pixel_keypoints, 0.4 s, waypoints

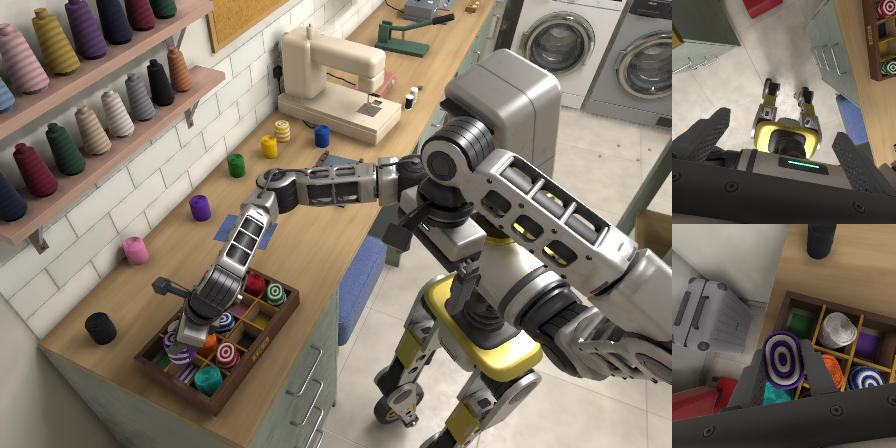R -319 233 940, -55 58 59, -1 -72 70, 35. L 128 69 653, -1 70 71, -48 -63 61, 110. Base. Camera 993, 1 -70 -71

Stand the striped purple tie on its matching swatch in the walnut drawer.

R364638509338696510343663505 L605479499 B500500500
